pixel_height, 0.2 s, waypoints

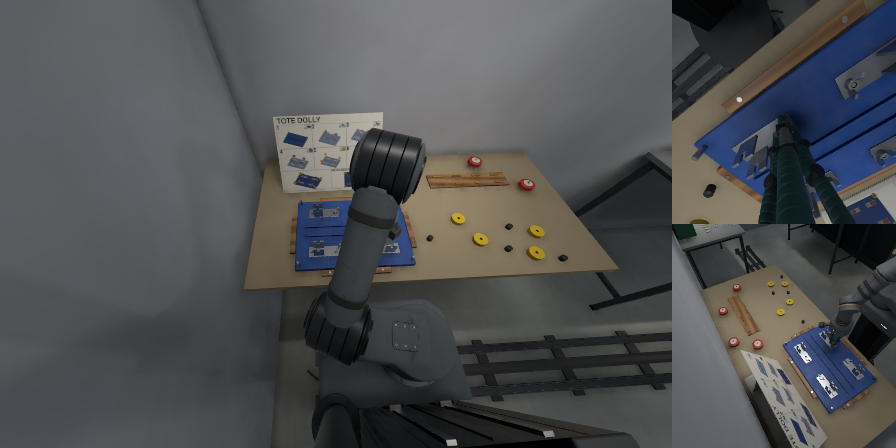R 126 695 379, 0 100 -1, -98 0 -18, 17. Base. Camera 734, 0 83 56, 100 0 0

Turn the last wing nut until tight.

R371245039500536499524 B500500500
